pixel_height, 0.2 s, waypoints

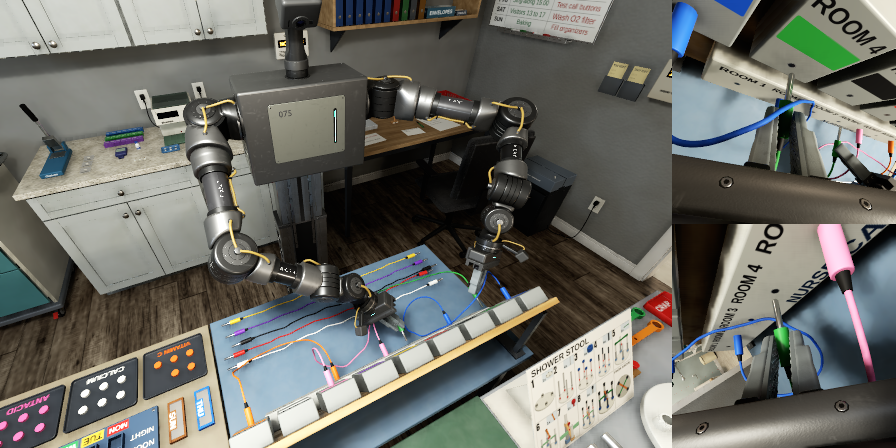R 170 822 519, 71 70 -10, -70 72 4, 12. L 385 721 570, -17 90 -40, -74 -38 -55, 12. Base. Camera 944, -1 64 77, 100 1 0

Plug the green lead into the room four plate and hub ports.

R399330114504498501488 L477293215500500500488 B500500500
